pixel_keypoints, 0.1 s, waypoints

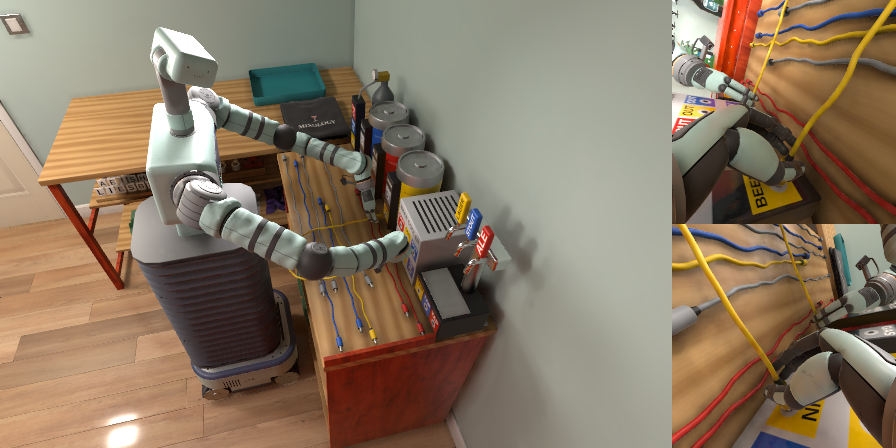R 184 111 1369, 35 58 74, -37 -63 68, 16, tips 13 25 104, 21 53 105, 5 53 105. L 139 -26 1495, 37 58 72, -7 -76 65, 18, tips 14 -23 105, 22 -54 106, 6 -53 105. Base. Camera 1114, -1 -69 -72

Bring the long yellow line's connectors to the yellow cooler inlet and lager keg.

R544520500557556498550543502t500500500i500500500m500500500 L526456501535481502537496498t500499500i500498500m500500500 B500501500
